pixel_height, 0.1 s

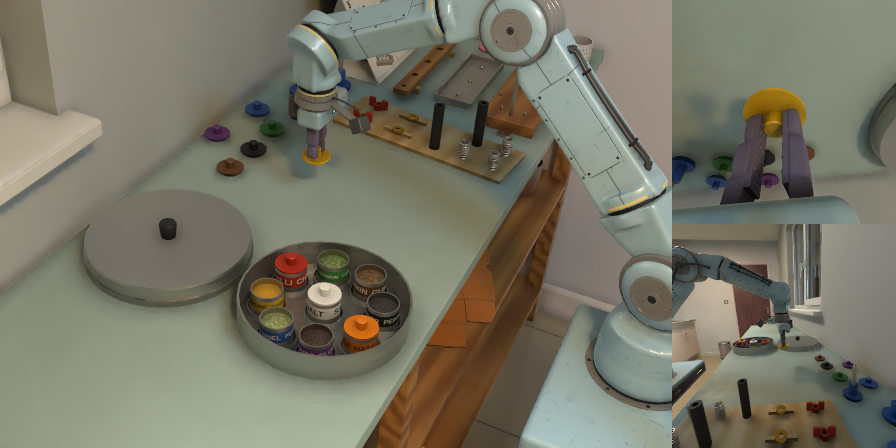R 6 819 1317, 0 100 0, -45 0 -89, 14. Camera 920, 3 59 80, 100 -5 0

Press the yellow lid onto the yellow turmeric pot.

R306164102500500500486
